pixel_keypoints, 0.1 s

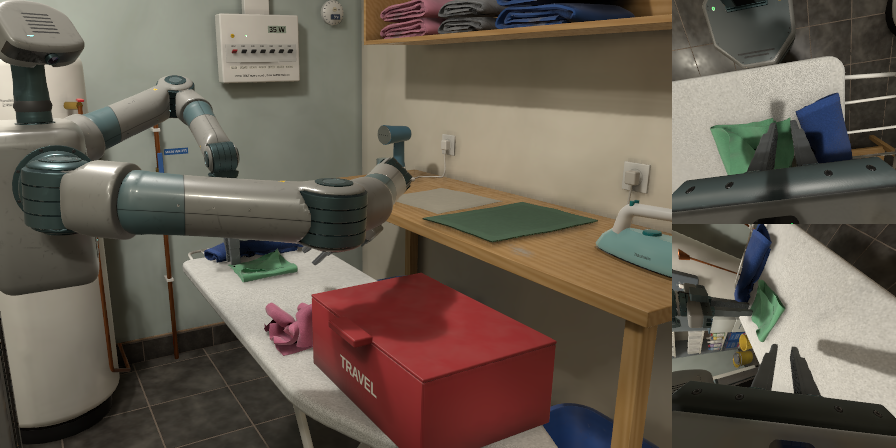R -50 66 1342, -62 61 50, 64 76 -13, 24. L -260 87 1523, 7 96 26, -45 -20 87, 24. Base. Camera 1369, -2 -97 -25

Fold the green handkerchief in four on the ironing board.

R510494500 L393479499395543502401552499 B500500500
